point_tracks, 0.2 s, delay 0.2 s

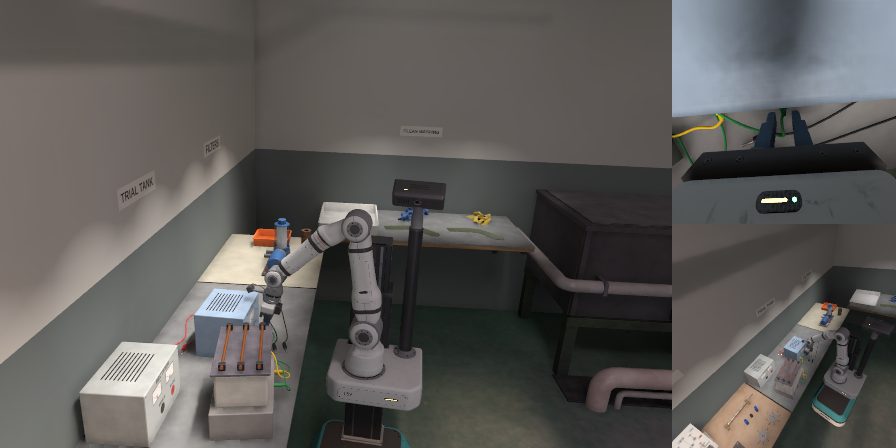R -272 399 1929, -22 92 32, 10 -31 95, 22. Base. Camera 1048, 4 -95 -31
0: (269.9, 299.7, 1.891)
1: (263.0, 329.6, 1.909)
2: (265.6, 324.2, 1.949)
base: (0.000, 0.000, 0.000)

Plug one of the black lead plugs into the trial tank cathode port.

0: (277.7, 292.4, 1.881)
1: (271.6, 323.6, 1.892)
2: (270.7, 317.7, 1.934)
